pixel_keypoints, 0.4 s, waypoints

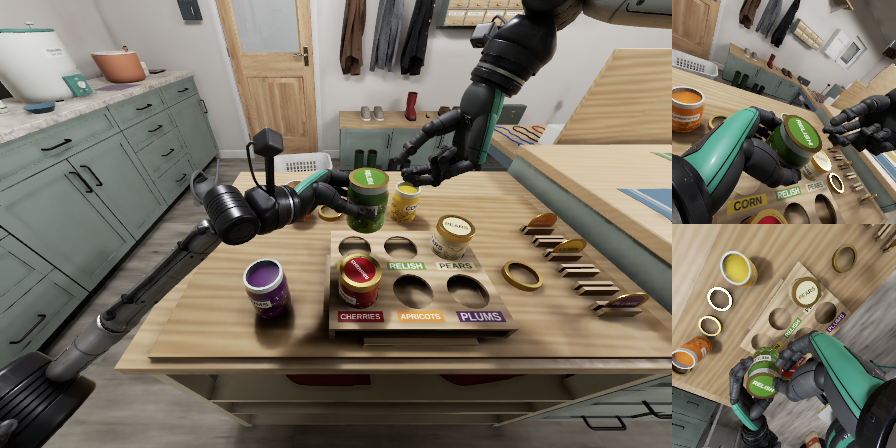R 115 -94 361, -84 40 35, 54 67 52, 15, tips 15 32 125, 24 62 126, 6 62 125, -10 40 66, -21 40 59. L 52 -44 403, 93 25 25, 1 67 -74, 65, tips 15 -7 125, 20 -88 125, 4 -88 125, -13 -87 122, -27 -84 109. Base. Head 0 30. Camera 434, 0 -75 -67

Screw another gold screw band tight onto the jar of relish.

R645320537565374467584422570t500473500i500527500m500527500r500500500l500500499 L430428507498470546494438514t503467495i500518499m500510499r501504500l500500500 B500500500
